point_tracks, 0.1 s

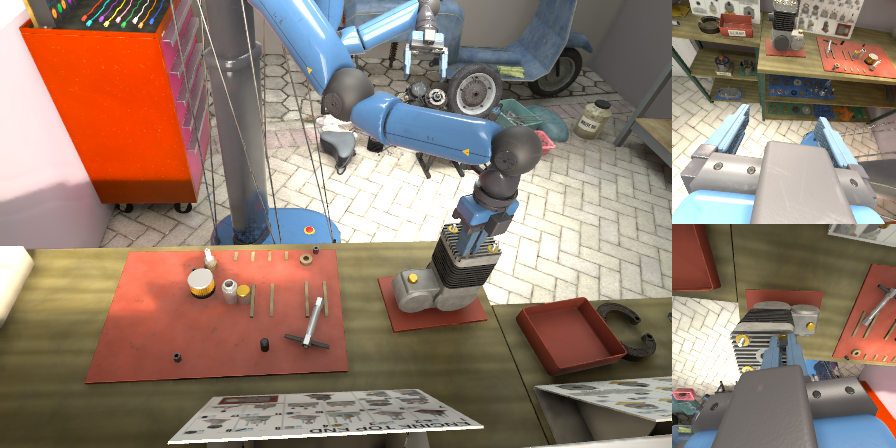R 253 42 770, -8 69 72, -92 22 -32, 12. L 257 -433 1163, -8 98 -18, -100 -8 -3, 94. Base. Camera 803, 8 -68 -72
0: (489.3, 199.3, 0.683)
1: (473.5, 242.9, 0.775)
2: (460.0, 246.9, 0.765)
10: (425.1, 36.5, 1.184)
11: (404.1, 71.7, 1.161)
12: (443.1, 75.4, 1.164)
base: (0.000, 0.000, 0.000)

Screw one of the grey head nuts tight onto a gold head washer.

0: (488.8, 198.6, 0.683)
1: (472.0, 244.8, 0.770)
2: (461.6, 243.8, 0.770)
10: (425.0, 36.4, 1.185)
11: (404.1, 71.6, 1.161)
12: (443.0, 75.3, 1.165)
